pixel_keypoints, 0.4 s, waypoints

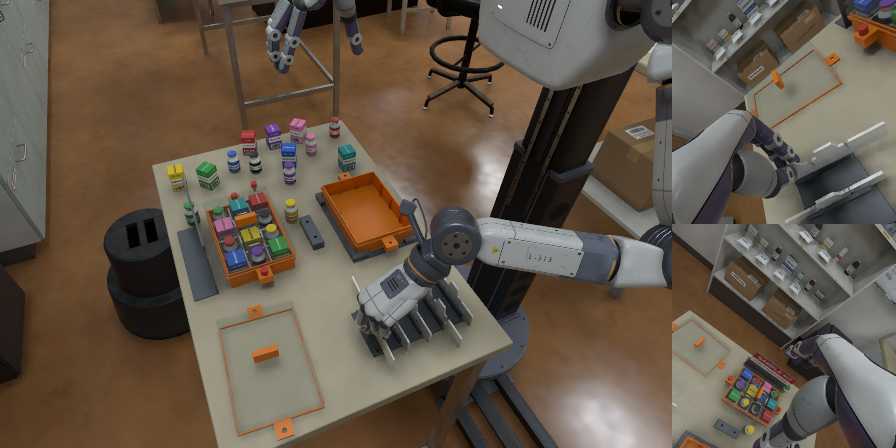R -22 -241 644, 0 69 72, -90 31 -30, 96, tips 15 -12 123, 21 106 124, 4 106 125, -13 107 122, -28 104 102. L 72 171 790, -1 69 72, 92 -28 28, 0, tips 15 -40 124, 25 -52 126, 7 -53 125, -10 -40 60, -21 -40 54. Base. Camera 761, 0 -69 -72

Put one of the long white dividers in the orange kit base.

R481123500 L542508532541573528532578529t502482493i497510496m499507497r500499497l500499497 B500500500
